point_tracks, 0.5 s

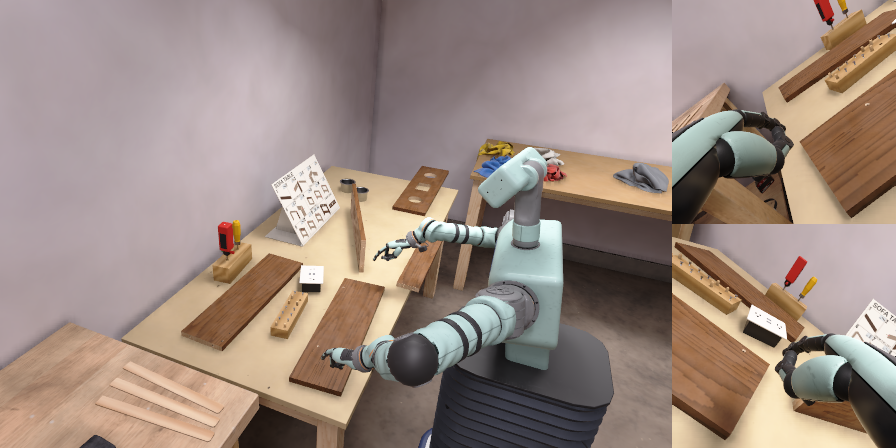R 193 146 1742, -30 90 33, -91 -37 18, 0, tips 27 65 79, 24 92 102, 5 34 54. L 8 392 1273, -15 70 69, 92 36 -17, 0, tips 28 -65 80, 24 -92 102, 4 -34 54. Base. Camera 1787, 4 -88 -47
0: (398.4, 233.6, 1.703)
1: (389.9, 263.6, 1.740)
2: (384.8, 261.5, 1.744)
3: (0.027, 0.065, 0.079)
4: (0.024, 0.092, 0.102)
5: (0.005, 0.034, 0.054)
10: (345.3, 344.7, 1.190)
11: (341.5, 369.5, 1.272)
12: (334.7, 366.4, 1.275)
13: (0.028, -0.065, 0.080)
14: (0.024, -0.092, 0.102)
15: (0.004, -0.034, 0.054)
base: (0.000, 0.000, 0.000)

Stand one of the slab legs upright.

0: (404.6, 245.7, 1.760)
1: (396.9, 275.6, 1.787)
2: (391.9, 273.8, 1.790)
4: (0.024, 0.093, 0.102)
10: (352.7, 375.7, 1.189)
11: (350.5, 395.7, 1.277)
12: (343.6, 392.8, 1.281)
